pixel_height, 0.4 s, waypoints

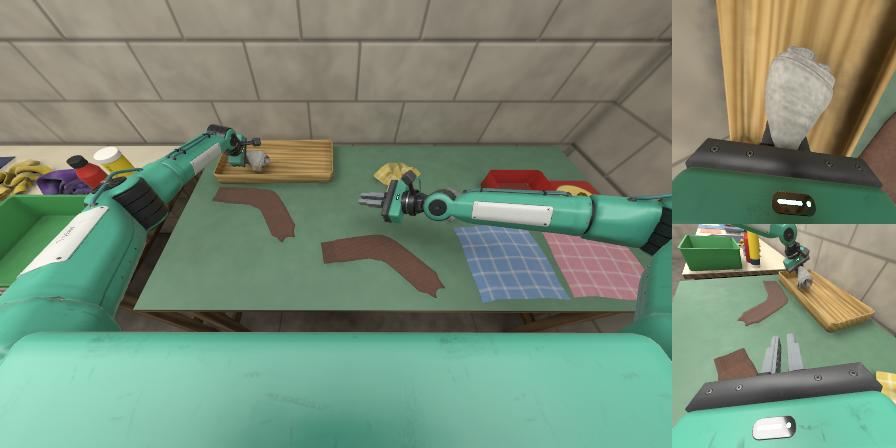R 83 499 445, -84 36 41, 33 -25 91, 10. L -366 605 760, 2 84 54, -4 54 -84, 14. Base. Head 0 54. Camera 661, 0 82 58, 100 0 0

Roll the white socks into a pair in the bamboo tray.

R363198162499500500500 L247160051500500500494 B500501500
